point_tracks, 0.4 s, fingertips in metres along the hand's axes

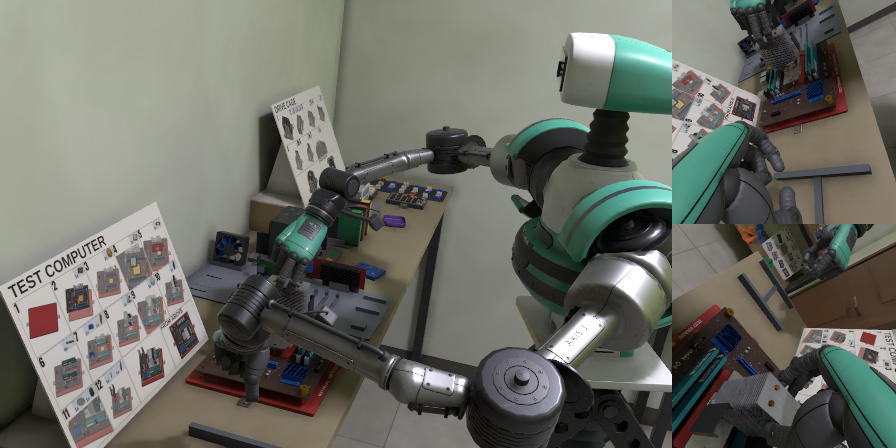R -92 118 1329, -42 82 40, -29 30 -91, 30, tips 15 24 124, 24 68 126, 6 69 125, -9 42 57, -21 38 54. L -126 245 1017, -9 93 36, 15 37 -92, 8, tips 18 -30 107, 18 -64 108, 7 -44 74, -10 -41 66, -22 -39 60. Base. Camera 1565, 10 -93 -35
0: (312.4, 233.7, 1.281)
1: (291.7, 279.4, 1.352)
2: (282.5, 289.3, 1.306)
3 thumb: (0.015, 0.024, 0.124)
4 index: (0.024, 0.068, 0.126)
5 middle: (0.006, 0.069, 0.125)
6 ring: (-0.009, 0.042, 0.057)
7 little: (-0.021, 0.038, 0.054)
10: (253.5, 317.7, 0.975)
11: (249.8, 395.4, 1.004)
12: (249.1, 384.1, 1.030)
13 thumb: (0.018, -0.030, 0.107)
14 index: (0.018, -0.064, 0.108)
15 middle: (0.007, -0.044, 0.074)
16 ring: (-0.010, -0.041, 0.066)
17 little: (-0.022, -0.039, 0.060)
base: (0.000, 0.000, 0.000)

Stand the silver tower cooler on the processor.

0: (312.4, 237.8, 1.283)
1: (290.5, 284.6, 1.348)
2: (284.0, 291.7, 1.315)
3 thumb: (0.018, 0.052, 0.115)
4 index: (0.022, 0.053, 0.121)
5 middle: (0.005, 0.056, 0.120)
6 ring: (-0.010, 0.041, 0.057)
7 little: (-0.020, 0.039, 0.054)
10: (253.6, 317.7, 0.975)
11: (249.9, 395.3, 1.005)
12: (249.3, 384.2, 1.030)
13 thumb: (0.018, -0.030, 0.106)
17 little: (-0.021, -0.039, 0.059)
